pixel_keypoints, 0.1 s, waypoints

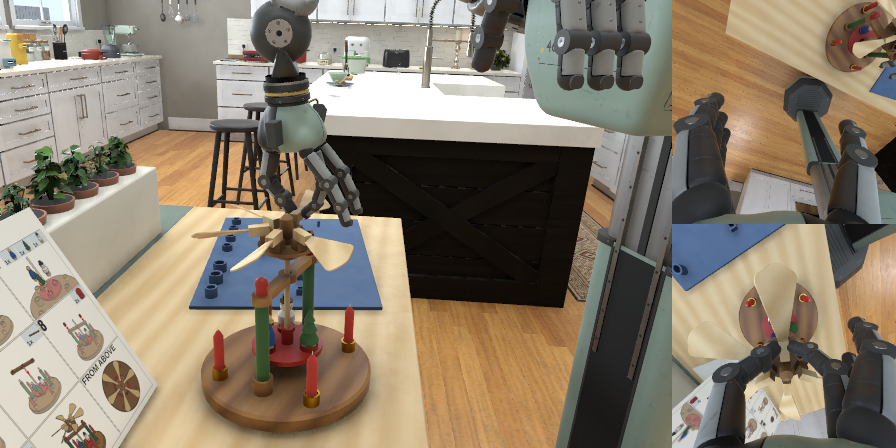R -53 -24 760, 7 93 37, 93 7 -35, 5, tips 0 -12 143, 23 78 145, 0 10 145, -23 79 145. L 153 -128 417, -3 94 34, -27 -33 90, 126, tips 0 76 145, 23 -74 147, 0 -74 147, -23 -74 147. Base. Camera 493, 3 -94 -34

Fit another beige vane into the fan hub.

R454347499455473499468474501t500526484i500500500m500460472r500500500 L722080501647245501762262501 B500500500
